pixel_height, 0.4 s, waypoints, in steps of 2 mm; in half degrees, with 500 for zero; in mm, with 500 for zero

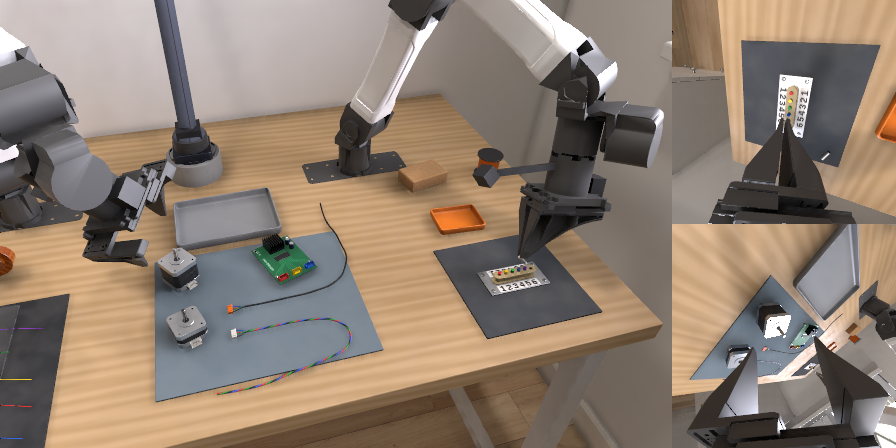R -256 465 537, 53 81 27, 19 -42 89, 75. L 273 505 554, -6 94 -33, -14 32 94, 3. Camera 1362, 0 64 77, 100 0 0

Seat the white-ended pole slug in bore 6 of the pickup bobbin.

R148235449 L531249426507474518497
